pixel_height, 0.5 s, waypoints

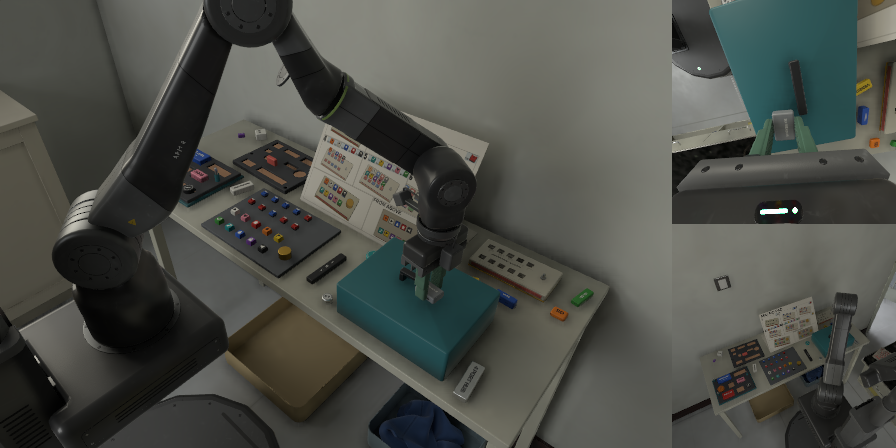R 159 626 609, 0 100 -1, 76 0 65, 29. Base. Camera 759, -1 62 78, 100 1 0

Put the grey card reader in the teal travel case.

R341243122501495500490 B500500500
